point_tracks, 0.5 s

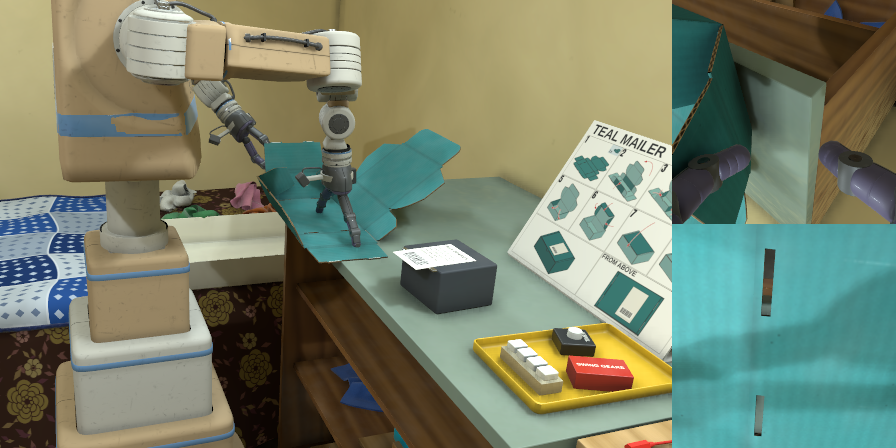R 2 16 1488, 0 93 36, -37 -33 87, 126, tips 0 -101 126, 0 103 128. L -157 -148 1730, 63 77 -11, -27 35 90, 43, tips 0 30 146, 0 -29 147. Base. Camera 1336, 5 -94 -34
0: (335.8, 175.5, 1.445)
1: (349.6, 243.6, 1.425)
2: (323.4, 219.3, 1.551)
3: (0.000, -0.101, 0.126)
4: (0.000, 0.103, 0.128)
10: (239.0, 124.3, 1.743)
11: (267.5, 167.1, 1.758)
12: (272.4, 156.1, 1.702)
13: (0.000, 0.030, 0.146)
14: (0.000, -0.029, 0.147)
base: (0.000, 0.000, 0.000)

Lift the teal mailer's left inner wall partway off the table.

0: (334.1, 179.3, 1.447)
1: (348.6, 246.9, 1.423)
2: (321.6, 224.3, 1.551)
3: (0.000, -0.100, 0.127)
4: (0.000, 0.089, 0.138)
10: (278.7, 100.0, 1.687)
11: (286.0, 152.7, 1.707)
12: (293.1, 145.7, 1.646)
13: (0.000, 0.031, 0.146)
14: (0.000, -0.031, 0.146)
